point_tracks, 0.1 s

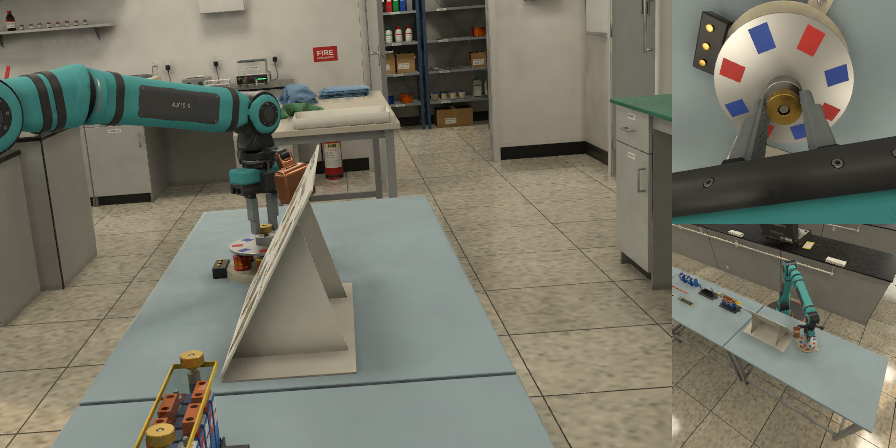R -142 4 1743, 8 97 23, 78 -20 60, 31. Base. Camera 488, -8 -97 -23
0: (257.6, 165.4, 1.716)
1: (252.6, 227.7, 1.728)
2: (273.9, 222.5, 1.758)
base: (0.000, 0.000, 0.000)

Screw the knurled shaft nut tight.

0: (257.8, 165.7, 1.716)
1: (249.6, 228.7, 1.724)
2: (277.1, 222.0, 1.763)
